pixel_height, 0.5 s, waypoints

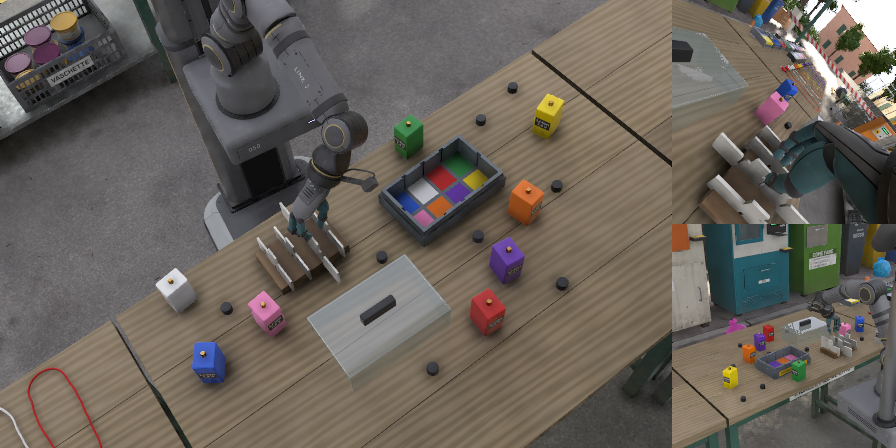R -162 1176 702, 0 100 0, -80 0 -60, 19, tips 13 24 104, 20 55 105, 5 55 105. Base. Camera 1285, -9 85 51, 99 10 0

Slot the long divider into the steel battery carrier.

R312239069500503500499t500500500i500500500m500500500
